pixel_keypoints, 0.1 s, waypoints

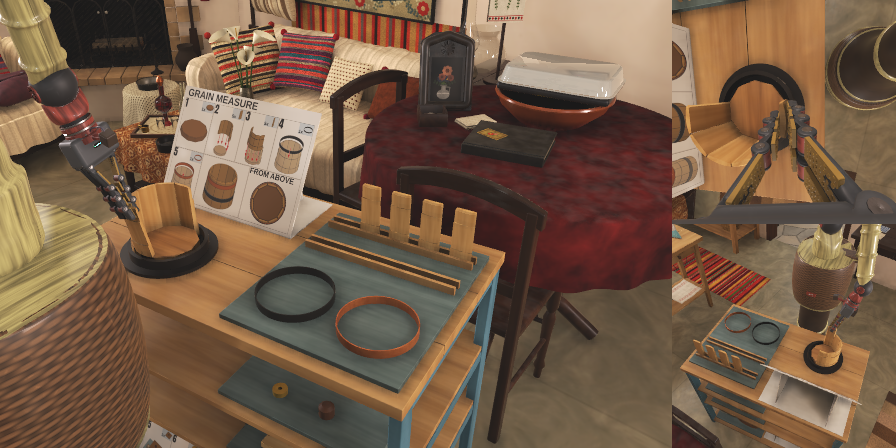R -430 -32 1247, 32 81 50, -50 59 -64, 9. Base. Camera 766, -1 -86 -51

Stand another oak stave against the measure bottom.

R263403501295473499288481503 B500500500
